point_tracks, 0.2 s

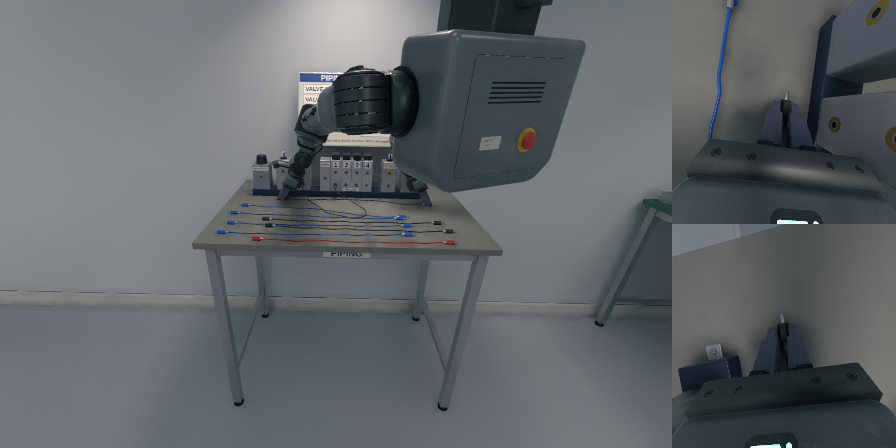R 382 -92 1323, 48 80 37, -4 44 -90, 16. L -230 -121 1349, -51 67 54, 4 -61 79, 13. Base. Camera 504, 2 -90 -44
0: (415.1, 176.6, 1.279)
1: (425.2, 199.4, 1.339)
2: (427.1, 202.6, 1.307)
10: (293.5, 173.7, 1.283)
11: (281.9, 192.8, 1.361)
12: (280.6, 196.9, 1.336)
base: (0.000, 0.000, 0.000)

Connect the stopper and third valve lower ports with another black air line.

0: (415.3, 177.2, 1.279)
1: (425.6, 200.3, 1.335)
2: (427.1, 202.7, 1.310)
10: (293.6, 174.2, 1.283)
11: (281.8, 194.0, 1.356)
12: (280.9, 196.6, 1.340)
